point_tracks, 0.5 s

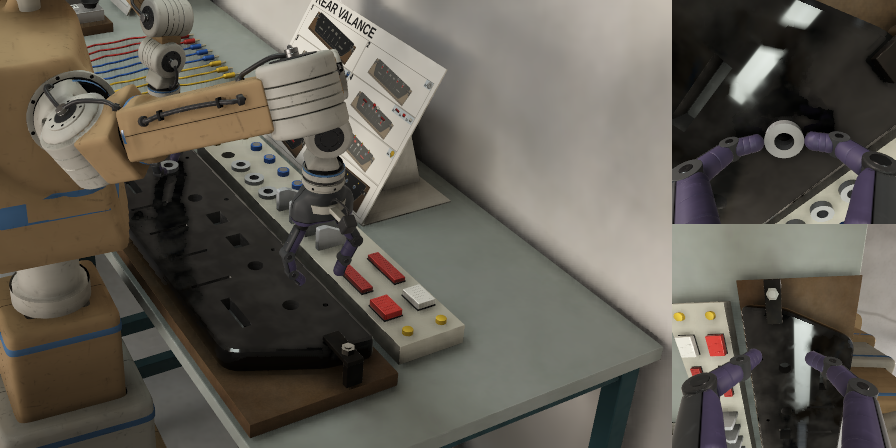R -24 70 1552, -4 85 52, -90 19 -39, 45, tips 0 -32 146, 0 30 146. L -322 -105 2043, -3 85 53, 25 -51 82, 38, tips 0 28 130, 0 -27 130. Base. Camera 1031, 4 -85 -52
0: (321.4, 200.0, 1.489)
1: (338.7, 266.1, 1.565)
2: (298.2, 275.5, 1.540)
3: (0.000, -0.032, 0.146)
4: (0.000, 0.030, 0.146)
10: (164.4, 112.1, 1.979)
11: (173.5, 161.4, 2.066)
12: (162.0, 175.4, 2.019)
13: (0.000, 0.028, 0.130)
14: (0.000, -0.027, 0.130)
base: (0.000, 0.000, 0.000)

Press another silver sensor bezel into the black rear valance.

0: (321.4, 200.0, 1.489)
1: (338.9, 266.0, 1.565)
2: (298.0, 275.5, 1.539)
4: (0.000, 0.031, 0.147)
10: (165.1, 106.4, 1.974)
11: (174.7, 155.5, 2.064)
12: (162.2, 170.6, 2.012)
13: (0.000, 0.029, 0.130)
14: (0.000, -0.030, 0.130)
